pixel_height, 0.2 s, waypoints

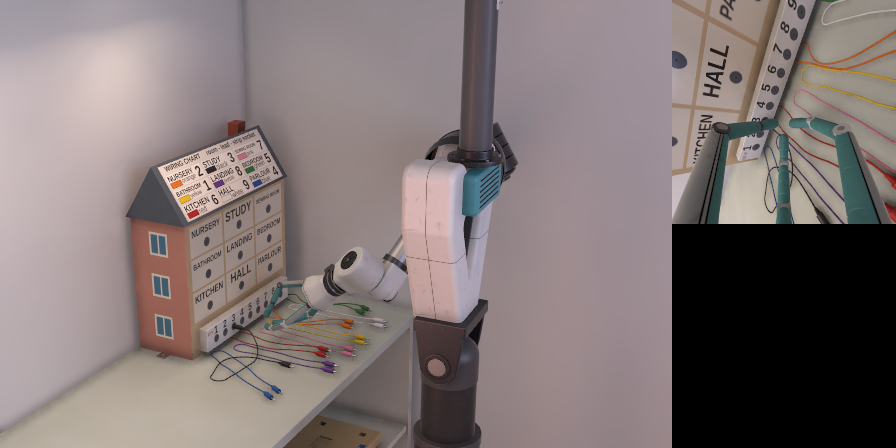R -158 956 2060, -71 60 38, 44 79 -43, 19, tips 0 -16 199, 14 8 199, -14 8 200. Base. Camera 1011, 0 33 94, 100 1 0

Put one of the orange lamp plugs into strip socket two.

R282315062462528500501t500500500i501501500m500501500 B500500500
